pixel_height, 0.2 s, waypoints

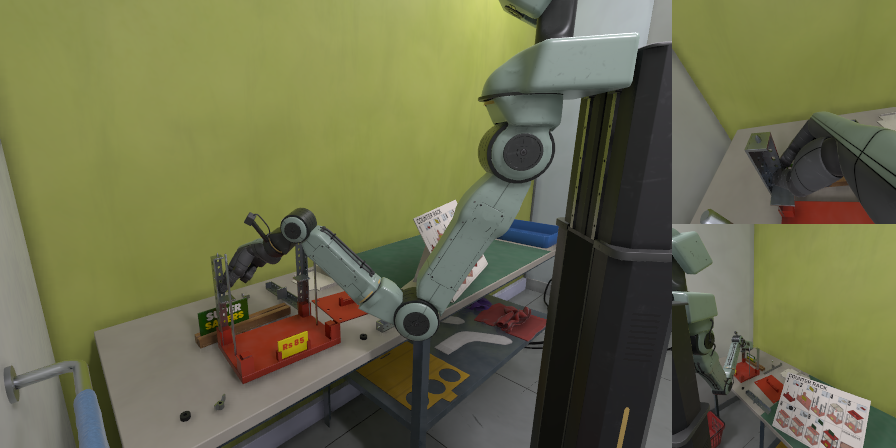R -294 356 828, -62 72 -33, -39 8 92, 0, tips 20 45 149, 22 64 151, 8 54 75, -13 51 67. Base. Camera 528, -1 24 97, 100 2 0

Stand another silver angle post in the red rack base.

R223284172500500500500t500499500i500501500m500499501r500500500 B500500500
